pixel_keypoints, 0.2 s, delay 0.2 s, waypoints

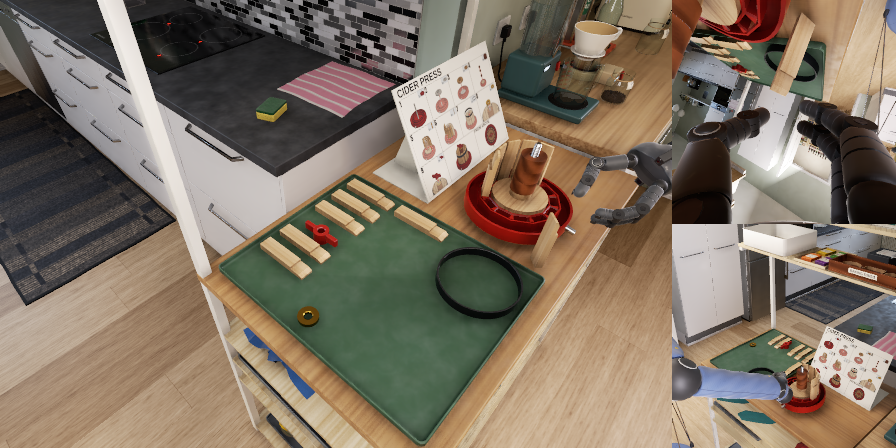R 508 -44 841, -87 49 8, 42 81 -41, 37, tips 0 -30 177, 15 29 178, -15 29 178. Base. Camera 736, -1 -72 -69

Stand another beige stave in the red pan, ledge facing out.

R798382459741445475758464493t500510499i500490499m500491499 B500500500
